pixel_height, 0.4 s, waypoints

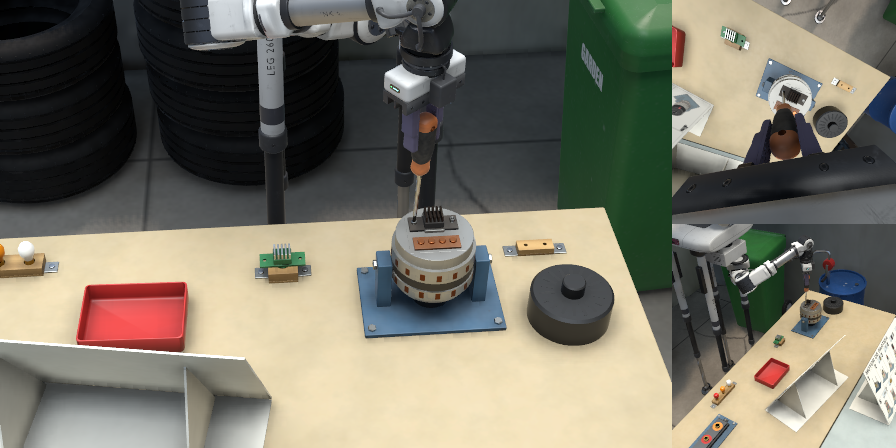R 117 943 1225, 0 100 -1, 75 0 66, 31. Base. Camera 1261, 0 67 74, 100 0 0

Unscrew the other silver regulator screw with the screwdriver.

R422134316500394500490 B500500500
